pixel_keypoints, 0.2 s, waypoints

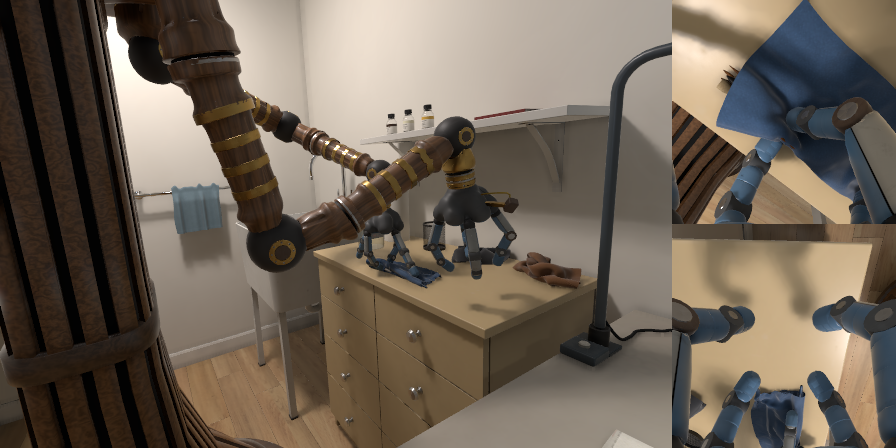R 310 85 768, 24 93 27, -94 16 30, 80, tips 0 -50 179, 49 0 179, 0 49 178, -49 0 178. L 150 127 1057, 7 98 18, 84 -15 52, 12, tips 0 17 177, 128 0 170, 0 -15 176, -133 0 168. Base. Camera 494, -7 -98 -18

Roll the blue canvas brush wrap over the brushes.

R627480500660550499611558501t500500500i500500500m500500500r500500500 L545504501549558498544561503t500498499i500500500m500501500r497500498 B500500500
